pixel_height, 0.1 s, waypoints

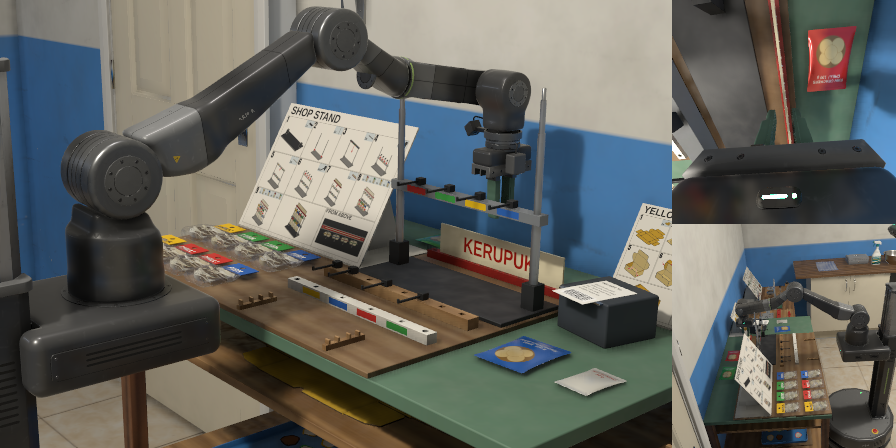R 310 474 1883, 1 100 0, 80 -1 60, 22. Base. Camera 617, 0 26 97, 100 -1 0

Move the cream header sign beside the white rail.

R499225113499496501500 B500500500
